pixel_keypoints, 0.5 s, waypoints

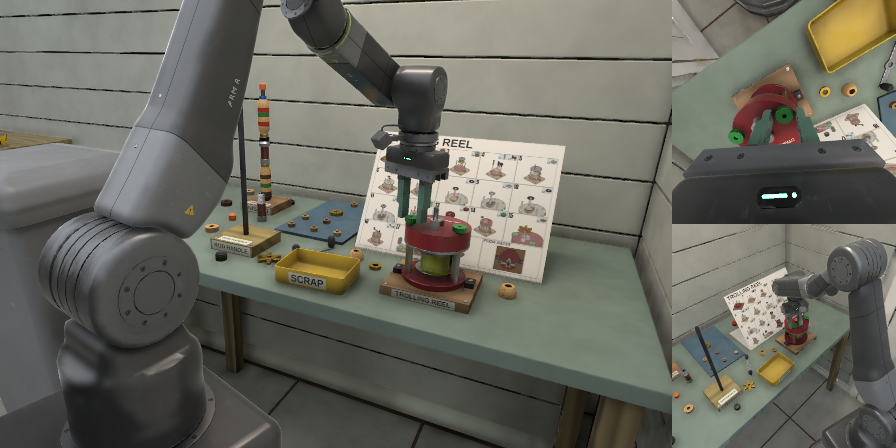R 142 -19 858, -2 94 33, -65 -26 71, 34. Base. Camera 417, 2 -94 -33

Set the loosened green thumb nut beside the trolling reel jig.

R580388501576490496573478505
